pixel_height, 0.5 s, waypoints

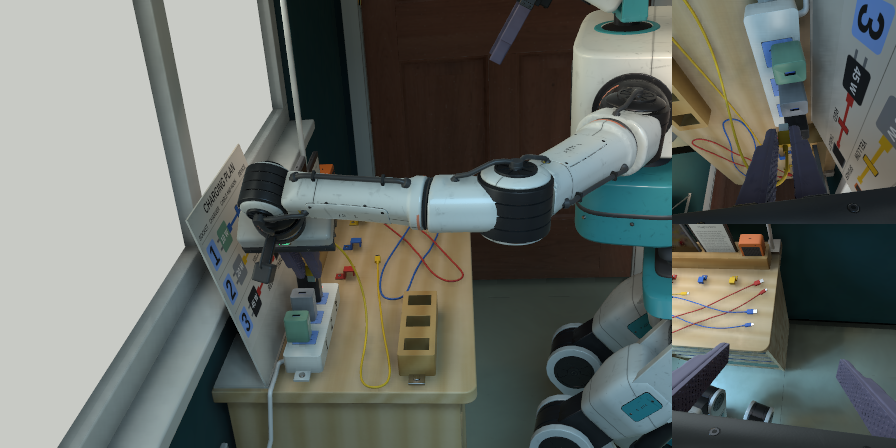R 292 432 1611, -52 85 -6, 17 16 97, 128. L -103 584 1046, 9 78 61, -99 0 14, 15. Camera 709, -5 44 90, 99 10 0

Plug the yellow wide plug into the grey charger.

R496053278 L299273117500500501486
